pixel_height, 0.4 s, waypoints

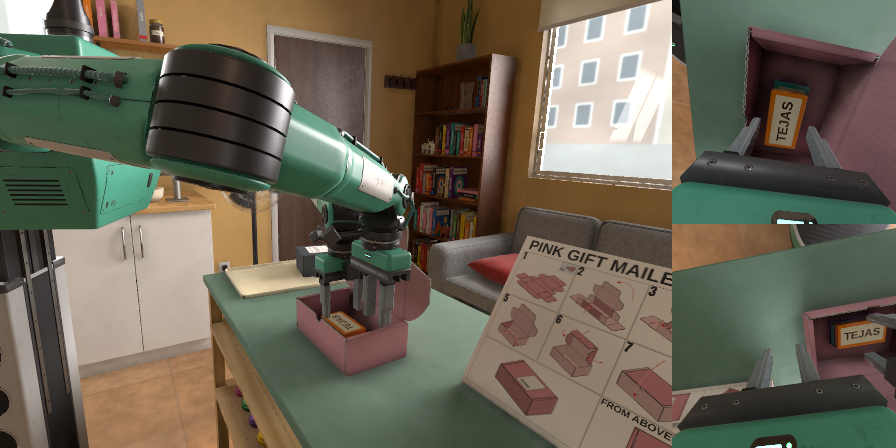R 75 292 632, -2 100 -2, -50 1 87, 34. L 17 352 788, 0 100 0, 87 0 50, 68. Base. Camera 436, 0 21 98, 100 -1 0

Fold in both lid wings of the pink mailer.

R376311145501500499500 L321273146500465500498 B500500500
